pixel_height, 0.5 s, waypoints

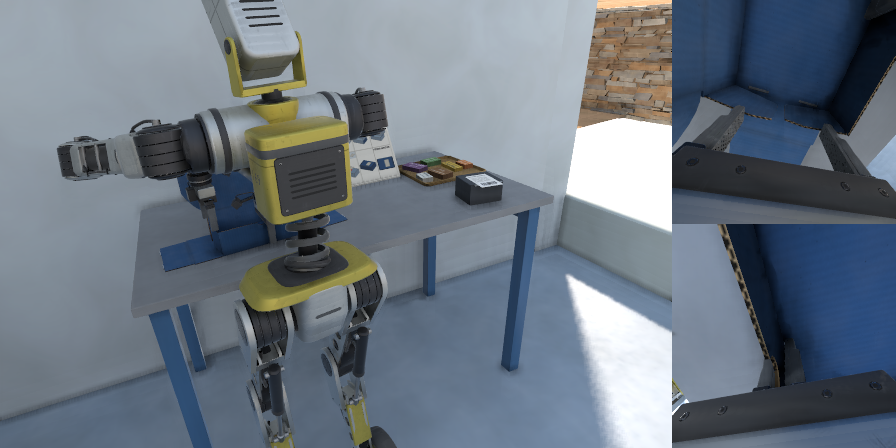R -244 560 1131, 0 100 1, -45 -1 89, 5. L -422 486 1133, -1 100 2, 49 2 -87, 97. Base. Camera 575, -3 42 91, 100 8 0

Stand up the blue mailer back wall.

R272239006499500499502 L210225075497500499479 B500500500
